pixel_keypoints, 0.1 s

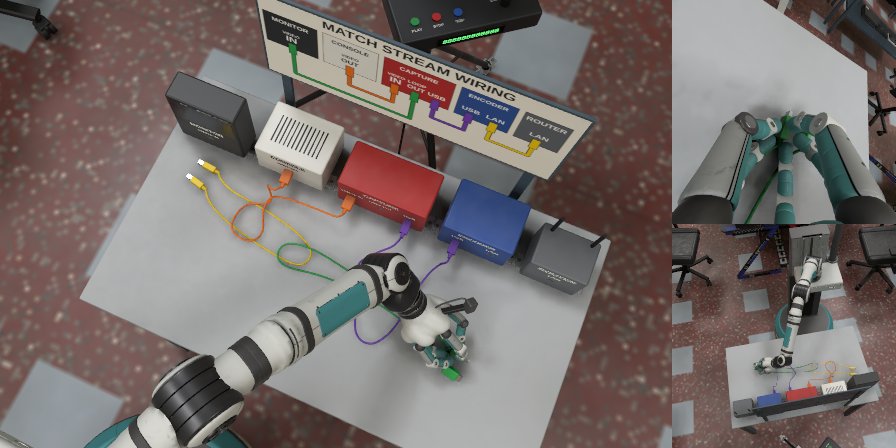R 221 243 1369, 54 63 56, -77 64 2, 21, tips 0 -18 147, 19 -6 147, 12 15 146, -9 16 146, -18 -6 146. Base. Camera 1403, 0 -30 -95

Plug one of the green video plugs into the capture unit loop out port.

R584635501618680501608694501t500507496i489503495m494492495r504491494l510504495 B500500500
